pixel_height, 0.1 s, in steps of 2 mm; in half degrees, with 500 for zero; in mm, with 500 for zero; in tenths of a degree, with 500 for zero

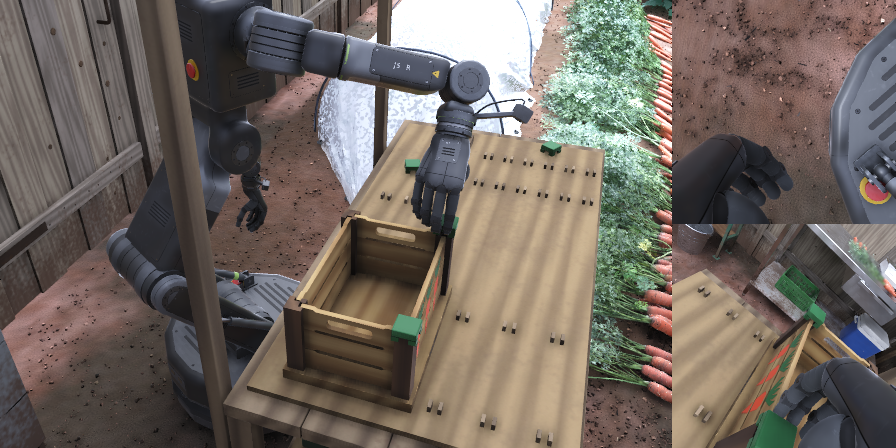R 180 624 904, -2 100 2, -33 1 -94, 31, tips 15 25 124, 21 70 126, 4 71 125, -12 64 121, -28 67 109. L -313 1260 1794, -53 76 -37, -63 -65 -43, 42, tips 15 -18 125, 21 -75 125, 4 -75 125, -12 -76 122, -27 -78 109. Base. Camera 1672, -1 57 82, 100 1 0

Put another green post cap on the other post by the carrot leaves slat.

R448216525490500508485t503518496i500487497m500493498r500501500l500500500 L245225206500500500499t500500499i500500500m500500500r500500500l500500500 B500500500
